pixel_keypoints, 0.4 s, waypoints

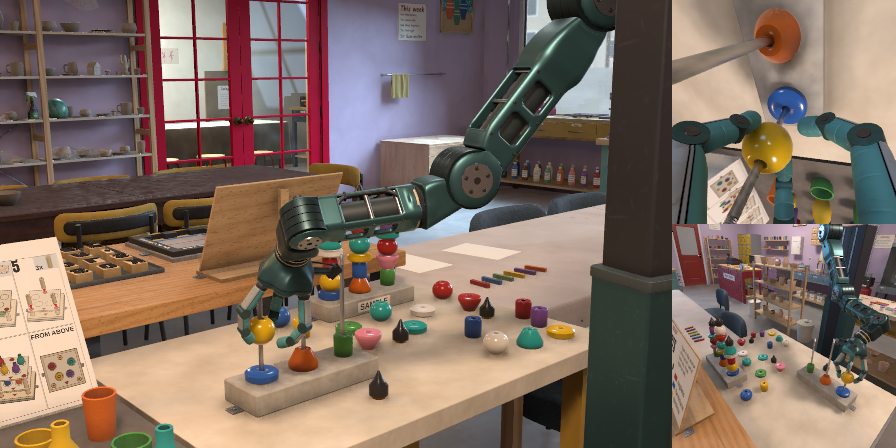R -110 184 1312, -27 91 33, 2 34 -94, 46, tips 0 -34 152, 21 12 149, -31 18 152. Base. Camera 549, -1 -98 -19

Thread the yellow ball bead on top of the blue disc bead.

R452611507435693501433716512t500508498i501500501m511493497 B500500500
